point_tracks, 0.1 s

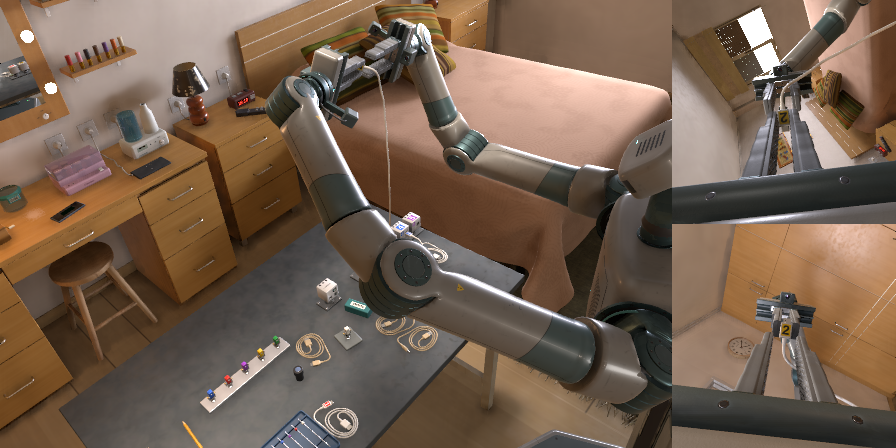R 70 -332 1135, -46 44 -77, -24 78 59, 29. L 40 -316 1103, 44 -45 78, -24 77 59, 15. Camera 1292, -11 -78 -62
0: (390.7, 51.6, 1.228)
1: (372.0, 51.9, 1.121)
2: (365.6, 74.1, 1.150)
10: (328.2, 81.7, 1.010)
11: (352.7, 74.6, 1.113)
12: (357.1, 58.4, 1.093)

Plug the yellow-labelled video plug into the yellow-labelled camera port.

0: (387.0, 53.4, 1.215)
1: (367.5, 53.6, 1.108)
2: (361.2, 76.1, 1.136)
10: (328.3, 81.6, 1.010)
11: (353.7, 71.3, 1.109)
12: (356.2, 61.9, 1.097)
